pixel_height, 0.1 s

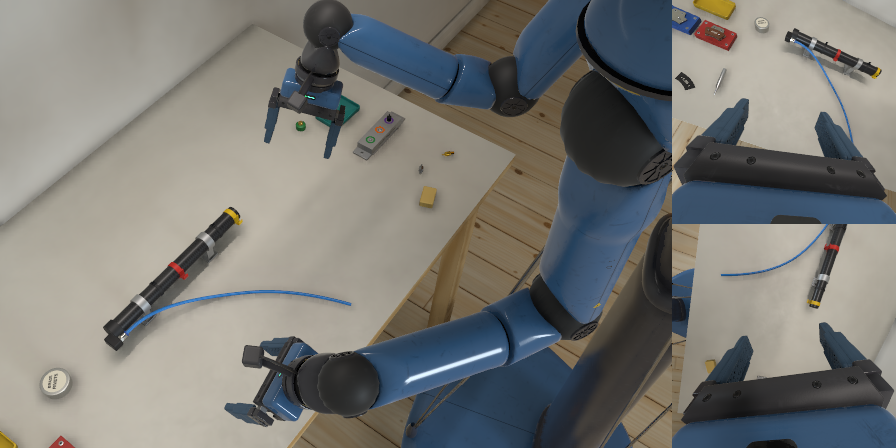R -69 911 838, -24 95 -18, -96 -21 16, 94. L -126 977 430, -61 71 35, 43 -7 90, 94. Base. Camera 1170, 0 81 59, 100 1 0

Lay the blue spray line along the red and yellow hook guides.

R299139260500500500500 L254377194500500500500 B500500500
